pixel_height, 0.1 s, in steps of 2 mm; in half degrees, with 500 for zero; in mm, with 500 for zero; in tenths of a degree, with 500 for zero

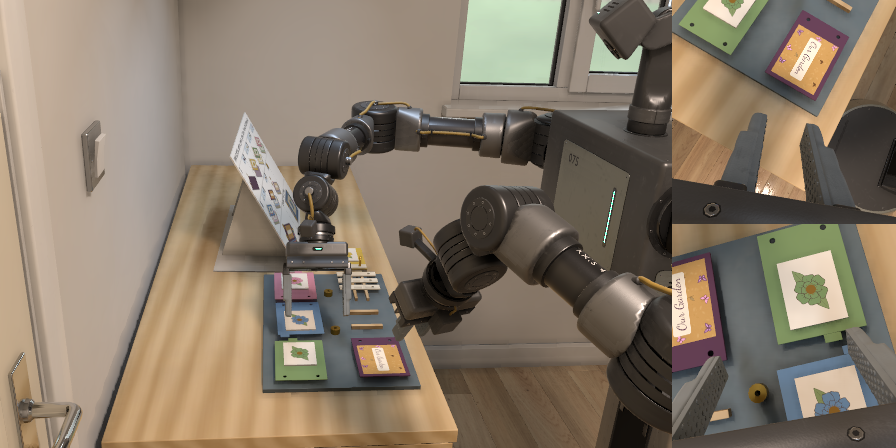R -10 595 1075, 5 83 -56, -100 0 -9, 92. L 130 507 867, -23 82 52, 91 -1 41, 28. Base. Camera 1483, 1 37 93, 100 -4 0

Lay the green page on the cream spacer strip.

R310326442500500501500 L410328488500500500500 B500500500
